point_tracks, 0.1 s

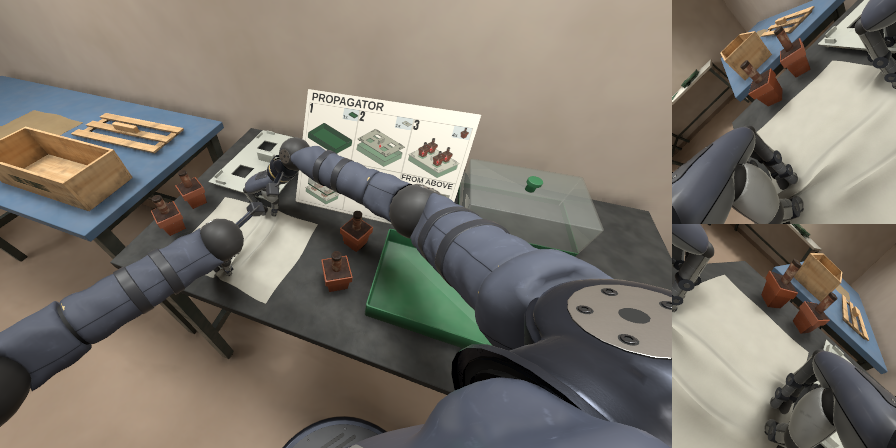R -203 -39 798, -3 66 75, -97 -20 13, 11, tips 16 17 124, 22 43 123, 6 43 123, -10 40 63, -21 39 57. L -279 98 679, -1 63 77, 85 41 -32, 12, tips 15 -16 124, 22 -43 123, 6 -44 123, -10 -40 63, -21 -39 57. Base. Head -29 49. Camera 591, 0 -66 -75
0: (254.5, 175.2, 0.708)
1: (267.3, 210.2, 0.796)
2: (256.8, 208.1, 0.800)
3: (0.016, 0.017, 0.124)
4: (0.022, 0.043, 0.123)
5: (0.006, 0.043, 0.123)
6: (-0.010, 0.040, 0.063)
7: (-0.021, 0.039, 0.057)
10: (199.5, 233.7, 0.586)
11: (222.2, 267.4, 0.673)
12: (212.5, 261.2, 0.684)
13: (0.015, -0.016, 0.124)
14: (0.022, -0.043, 0.123)
15: (0.006, -0.044, 0.123)
16: (-0.010, -0.040, 0.063)
17: (-0.021, -0.039, 0.057)
base: (0.000, 0.000, 0.000)
head: (-0.498, 0.854)

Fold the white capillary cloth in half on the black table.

0: (253.9, 175.3, 0.709)
1: (266.4, 210.3, 0.797)
2: (256.2, 208.2, 0.801)
3: (0.015, 0.021, 0.124)
4: (0.024, 0.049, 0.125)
5: (0.006, 0.046, 0.125)
6: (-0.010, 0.041, 0.066)
7: (-0.021, 0.039, 0.060)
10: (199.1, 234.1, 0.587)
11: (220.1, 266.7, 0.677)
12: (213.3, 262.3, 0.684)
13: (0.015, -0.028, 0.123)
14: (0.023, -0.043, 0.123)
15: (0.005, -0.044, 0.123)
16: (-0.010, -0.040, 0.064)
17: (-0.021, -0.039, 0.058)
base: (0.000, 0.000, 0.001)
head: (-0.495, 0.854)
